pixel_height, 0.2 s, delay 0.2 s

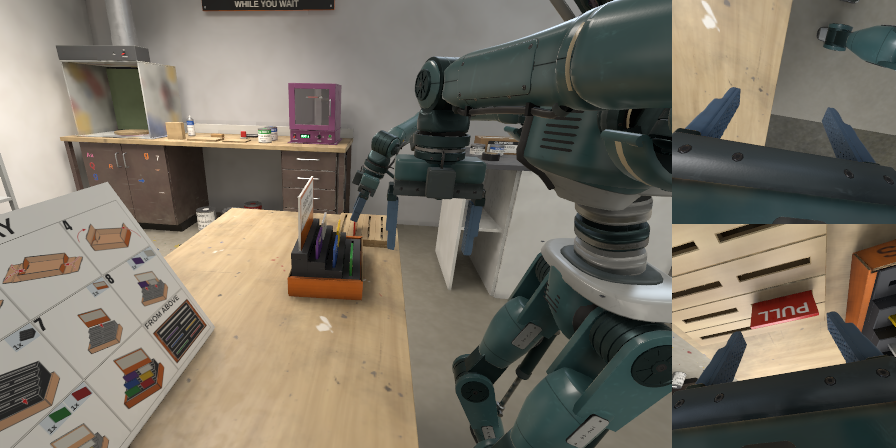R 66 315 936, -34 94 4, -13 0 -99, 93. L 137 193 441, 1 100 0, 99 -1 -15, 94. Base. Camera 399, 1 36 93, 100 -2 0

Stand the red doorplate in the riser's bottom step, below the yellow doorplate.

R355220054500500500479 L428241206 B500500500
